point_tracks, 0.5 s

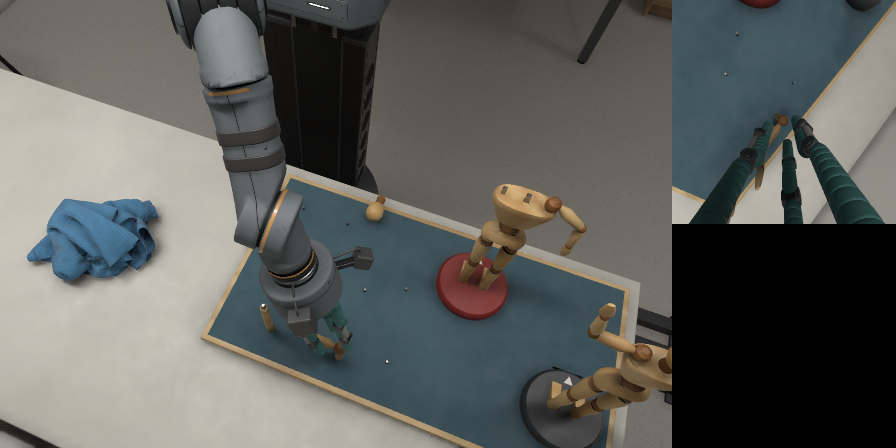R -6 181 799, 24 63 74, 86 22 -46, 34. Base. Camera 891, 1 -49 -87
0: (310.4, 297.8, 0.710)
1: (316.8, 331.8, 0.811)
2: (346.1, 343.0, 0.786)
base: (0.000, 0.000, 0.000)

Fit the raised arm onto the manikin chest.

0: (313.7, 301.3, 0.721)
1: (319.9, 334.3, 0.822)
2: (348.9, 345.3, 0.797)
